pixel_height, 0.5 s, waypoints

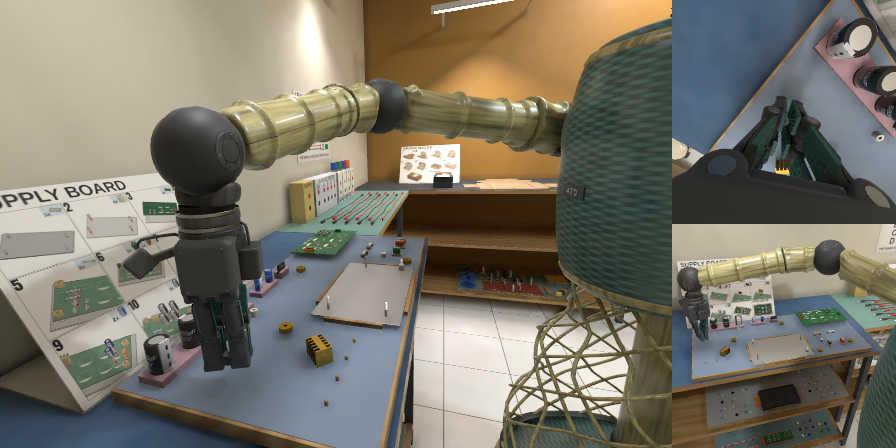R -140 230 327, -1 100 1, -12 -1 99, 6. Base. Camera 300, -1 24 97, 100 5 0

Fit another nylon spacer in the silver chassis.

R303280102500500499494 B500500500
